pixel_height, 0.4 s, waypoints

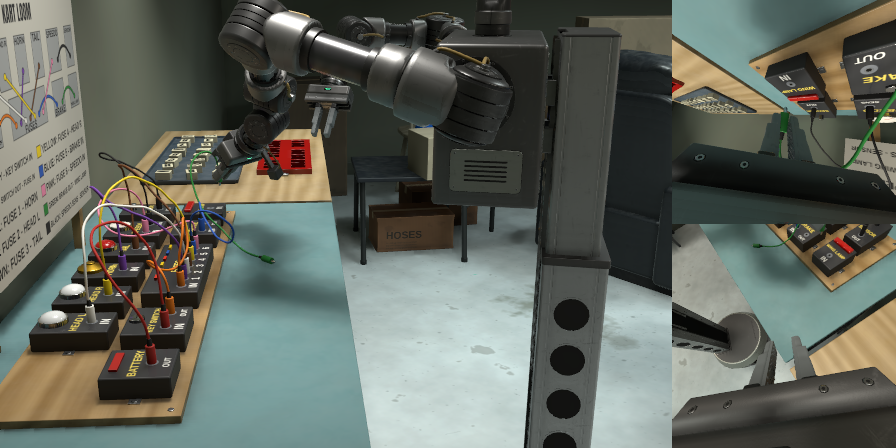R -40 355 1897, -22 77 -60, -94 0 34, 23. L -255 406 1671, -55 65 53, -67 4 -74, 11. Base. Camera 536, 0 30 95, 100 1 0

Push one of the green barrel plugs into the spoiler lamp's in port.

R320131180500500500500 L212189089497500503489
